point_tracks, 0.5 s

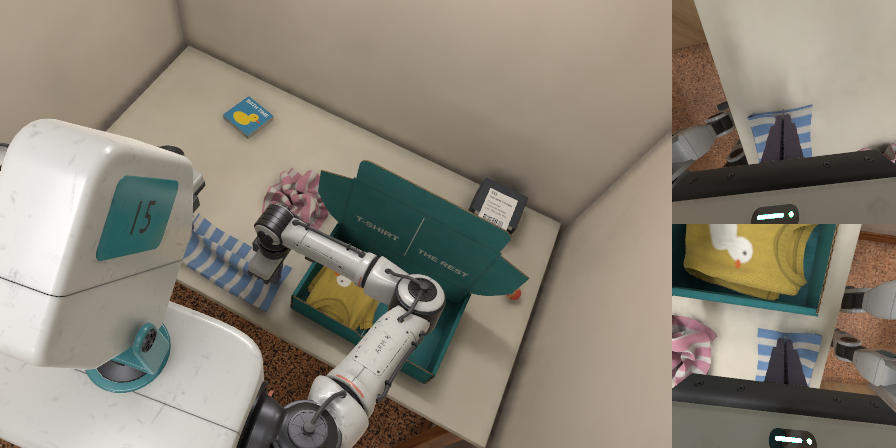R -143 122 1213, -11 47 88, -48 75 -46, 3. L -354 7 1249, -11 47 87, 48 -74 46, 3. Base. Camera 1179, 11 -47 -88
0: (273.5, 254.2, 1.108)
1: (275.8, 272.0, 1.219)
2: (270.6, 279.8, 1.208)
10: (178.3, 200.3, 1.144)
11: (188.7, 222.5, 1.254)
12: (182.9, 229.6, 1.244)
base: (0.000, 0.000, 0.000)

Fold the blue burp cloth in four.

0: (276.2, 253.4, 1.128)
1: (278.5, 270.5, 1.239)
2: (273.0, 278.8, 1.228)
10: (182.3, 200.6, 1.163)
11: (192.6, 222.1, 1.274)
12: (186.6, 229.4, 1.263)
